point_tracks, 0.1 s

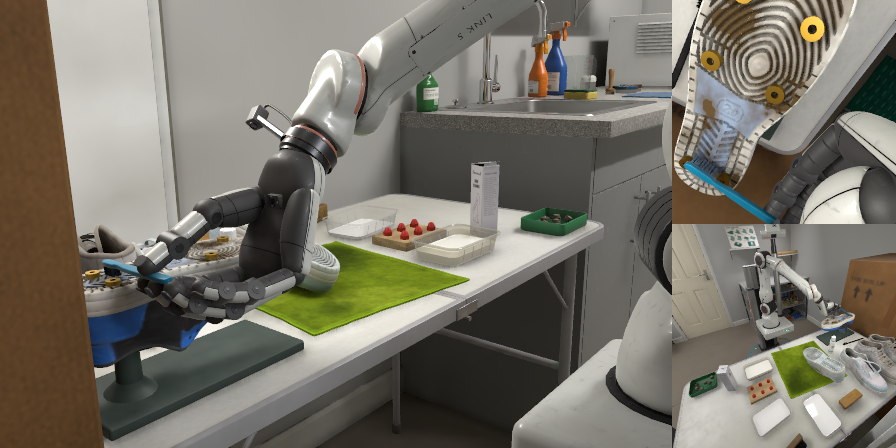R -174 50 642, -76 28 -59, 15 95 26, 0, tips 20 54 176, 30 74 178, 6 75 178, -18 74 173, -39 74 155. Base. Camera 1072, -3 -97 -24
0: (258.6, 237.9, 0.713)
1: (154.7, 264.3, 0.639)
2: (159.3, 283.4, 0.645)
3: (0.020, 0.054, 0.176)
4: (0.030, 0.074, 0.178)
5: (0.006, 0.075, 0.178)
6: (-0.018, 0.074, 0.173)
7: (-0.039, 0.074, 0.155)
base: (0.000, 0.000, 0.000)

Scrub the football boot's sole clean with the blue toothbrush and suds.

0: (283.0, 256.1, 0.691)
1: (177.8, 285.4, 0.619)
2: (181.0, 304.2, 0.626)
3: (0.019, 0.096, 0.157)
4: (0.027, 0.046, 0.163)
5: (0.007, 0.068, 0.174)
6: (-0.017, 0.065, 0.168)
7: (-0.039, 0.075, 0.155)
